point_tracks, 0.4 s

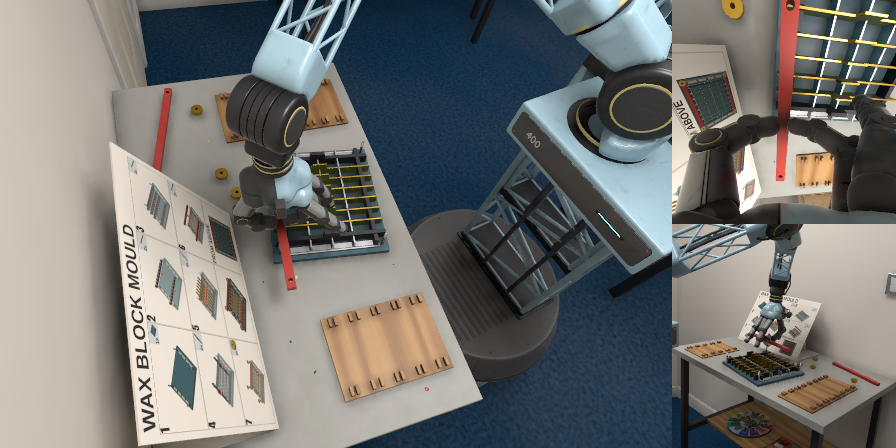R -101 -2 826, -5 50 86, 98 -16 15, 8, tips 0 -17 158, 30 97 175, 0 14 161, -30 108 171. Camera 1610, 11 -50 -86
0: (275.2, 183.9, 0.723)
1: (271.9, 223.2, 0.824)
2: (287.3, 220.7, 0.828)
3: (0.000, -0.017, 0.158)
4: (0.030, 0.097, 0.175)
5: (0.000, 0.014, 0.161)
6: (-0.030, 0.108, 0.171)

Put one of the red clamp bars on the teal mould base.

0: (268.0, 145.4, 0.763)
1: (267.9, 187.0, 0.865)
2: (278.3, 185.7, 0.868)
3: (0.000, -0.013, 0.156)
4: (0.030, 0.098, 0.174)
5: (0.000, 0.008, 0.158)
6: (-0.030, 0.110, 0.168)
